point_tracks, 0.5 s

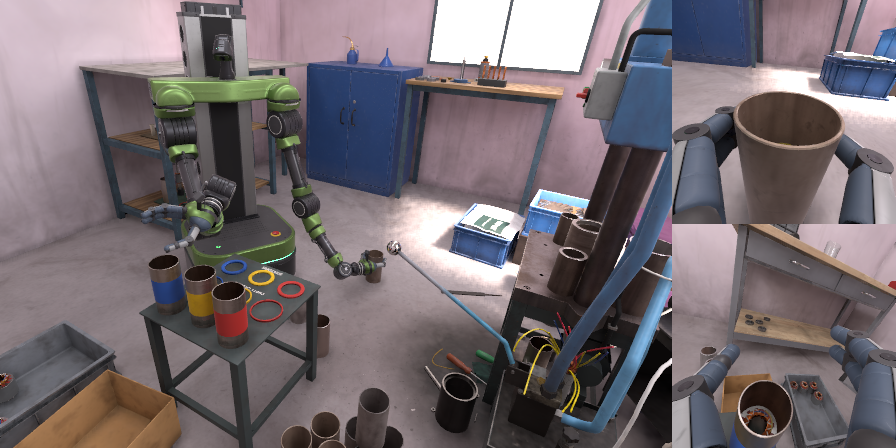R -453 21 984, -69 35 -63, -66 -66 36, 100, tips 0 -59 145, 12 58 146, -12 58 146. L 201 167 1921, 49 -30 82, 87 25 -42, 66, tips 0 42 145, 12 -41 147, -12 -41 147. Base. Camera 1119, 4 -89 -45
0: (200.6, 215.4, 1.060)
1: (169.4, 247.0, 0.963)
2: (146.4, 215.9, 1.006)
3: (0.000, -0.059, 0.145)
4: (0.012, 0.058, 0.146)
5: (-0.012, 0.058, 0.146)
10: (365.2, 265.8, 1.823)
11: (383.3, 259.0, 1.903)
12: (367.6, 254.0, 1.939)
13: (0.000, 0.042, 0.145)
14: (0.012, -0.041, 0.147)
15: (-0.012, -0.041, 0.147)
base: (0.000, 0.000, 0.000)

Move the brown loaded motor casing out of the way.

0: (200.5, 215.3, 1.060)
1: (169.4, 247.1, 0.963)
2: (146.3, 215.9, 1.006)
10: (366.2, 264.7, 1.834)
11: (382.3, 257.4, 1.919)
12: (370.4, 253.6, 1.947)
13: (0.000, 0.031, 0.145)
14: (0.012, -0.030, 0.146)
15: (-0.012, -0.029, 0.146)
